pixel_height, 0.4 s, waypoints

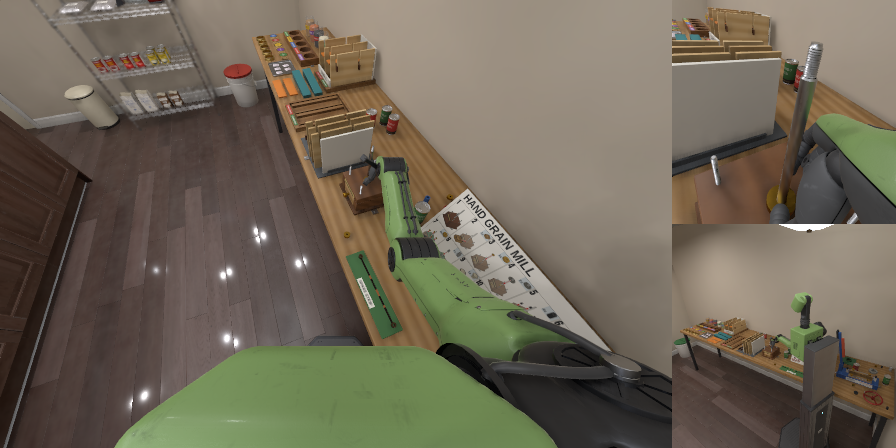R 123 630 610, -38 91 20, 47 0 88, 20, tips 16 20 107, 18 66 109, 6 44 64, -10 42 58. Base. Head 0 58. Camera 734, 0 85 53, 100 0 0

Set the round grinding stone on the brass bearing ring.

R371156198500500500505t501499499i499508499m500499508r500498507 B500500500
